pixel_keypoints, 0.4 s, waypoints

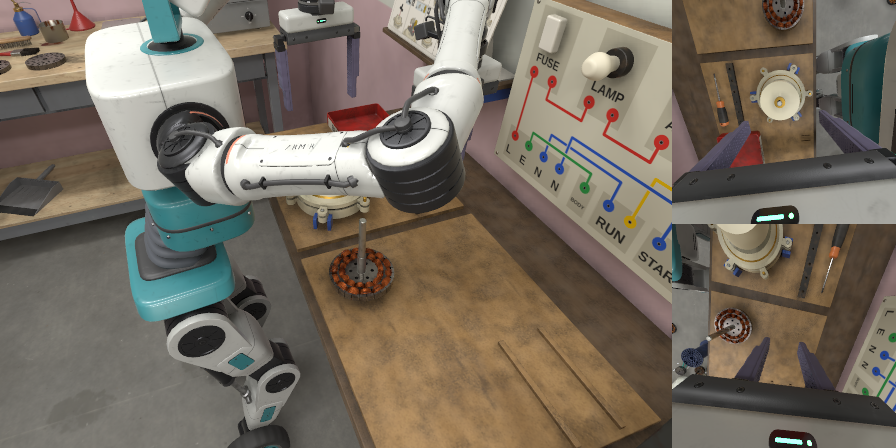R 189 -116 740, 3 74 67, 92 -28 27, 52. L -31 -261 856, 2 74 67, -92 28 -27, 128. Base. Camera 649, -2 -74 -67

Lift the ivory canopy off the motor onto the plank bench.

R616304500 L481218501450320501516299501 B510500457
